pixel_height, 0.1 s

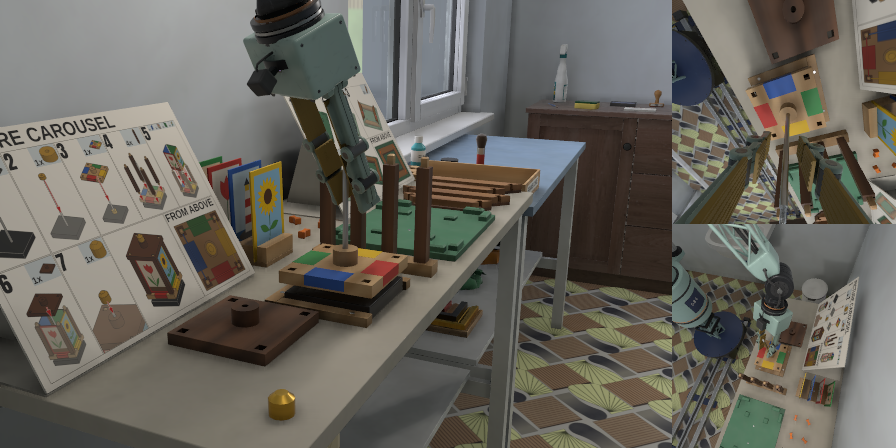R 22 221 963, 32 91 26, -61 -1 79, 46. Camera 384, 0 27 96, 100 0 0

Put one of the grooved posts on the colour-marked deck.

R375158200493535512500
